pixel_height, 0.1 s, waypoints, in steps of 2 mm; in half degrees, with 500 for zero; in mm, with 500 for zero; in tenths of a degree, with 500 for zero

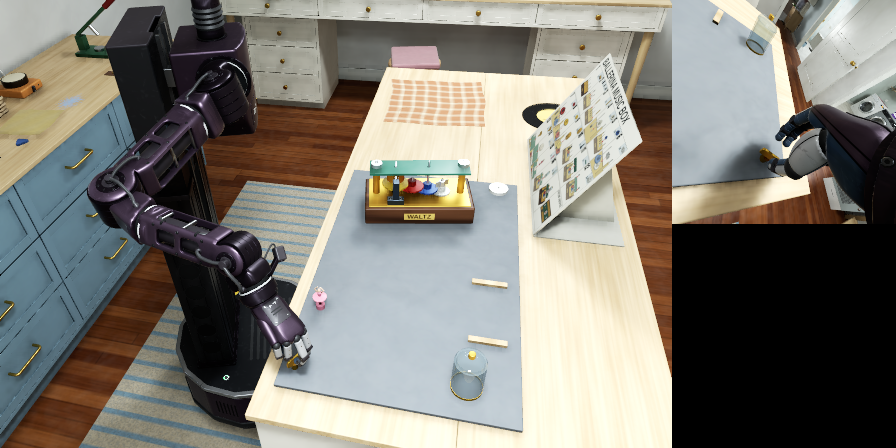R -110 767 586, 0 100 0, 70 0 -71, 25, tips 12 21 105, 20 58 106, 5 58 105, -8 34 55, -18 33 50. Base. Camera 1704, -3 64 77, 100 5 0

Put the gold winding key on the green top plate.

R293358457500496500500t500500500i500500500m500500500r500500500l500500500 B500500500
